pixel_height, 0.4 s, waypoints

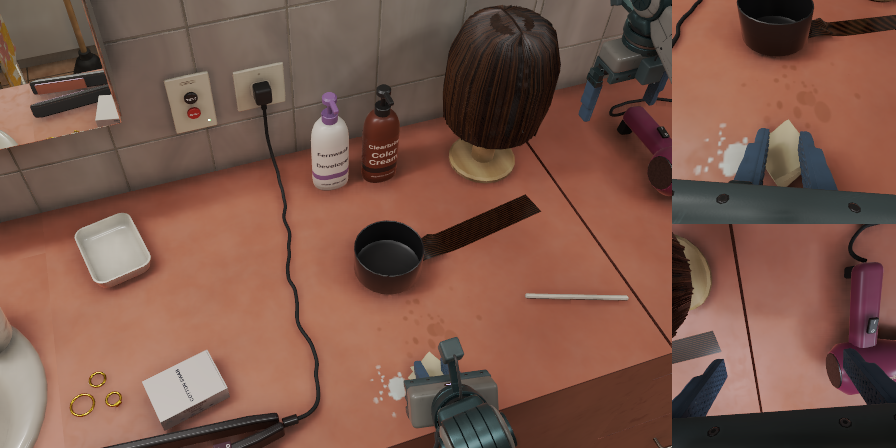R 456 778 872, 0 100 0, 95 0 32, 110. L 134 908 467, -11 64 76, 99 0 14, 27. Camera 947, 0 78 63, 100 0 0

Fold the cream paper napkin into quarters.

R617103169500500500500 L432379016500508500500
